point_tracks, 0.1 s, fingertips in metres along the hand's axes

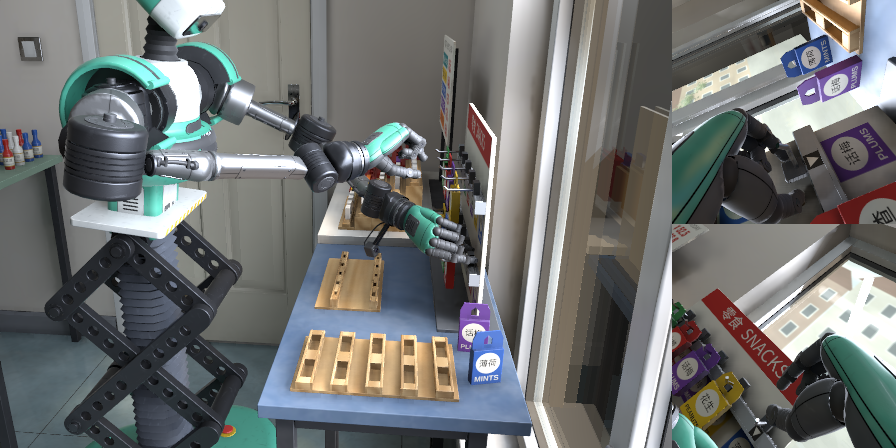R 147 -108 1111, 77 40 49, 36 -92 19, 8, tips 15 30 125, 16 63 126, 6 43 74, -9 40 66, -21 39 60. L 251 57 1170, 95 33 1, 9 -30 95, 21, tips 15 -21 124, 15 -70 125, 6 -43 73, -10 -40 64, -22 -40 56. Base. Camera 583, 0 -94 -33
0: (366.7, 131.4, 1.052)
1: (414.0, 170.1, 1.109)
2: (419.2, 156.1, 1.114)
3 thumb: (0.015, 0.030, 0.125)
4 index: (0.016, 0.063, 0.126)
5 middle: (0.006, 0.043, 0.074)
6 ring: (-0.009, 0.040, 0.066)
7 little: (-0.021, 0.039, 0.060)
10: (408.1, 232.7, 1.169)
11: (466.8, 249.6, 1.190)
12: (469.2, 257.3, 1.151)
13 thumb: (0.015, -0.021, 0.124)
14 index: (0.015, -0.070, 0.125)
15 middle: (0.006, -0.043, 0.073)
16 ring: (-0.010, -0.040, 0.064)
17 little: (-0.022, -0.040, 0.056)
base: (0.000, 0.000, 0.000)

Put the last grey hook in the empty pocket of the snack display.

0: (366.6, 131.3, 1.052)
1: (413.9, 170.1, 1.109)
2: (419.1, 156.0, 1.114)
4 index: (0.015, 0.064, 0.126)
6 ring: (-0.009, 0.040, 0.065)
10: (400.8, 223.4, 1.152)
11: (459.3, 245.3, 1.170)
12: (460.8, 251.0, 1.140)
13 thumb: (0.015, -0.030, 0.123)
14 index: (0.016, -0.063, 0.123)
15 middle: (0.006, -0.043, 0.072)
17 little: (-0.021, -0.040, 0.058)
